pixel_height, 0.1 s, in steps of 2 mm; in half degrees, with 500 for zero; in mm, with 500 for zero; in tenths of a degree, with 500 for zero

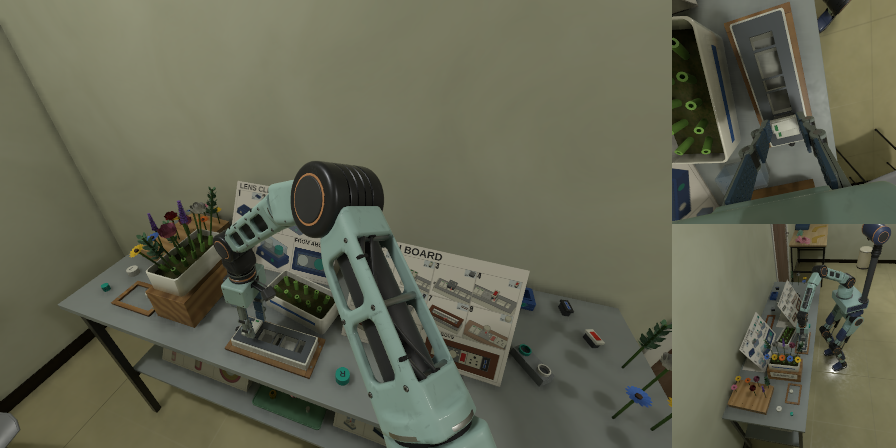R -220 675 505, 0 100 1, -32 1 -95, 44. Base. Camera 1536, 0 57 82, 100 0 0

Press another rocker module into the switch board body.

R254323427500500500490 B500500500
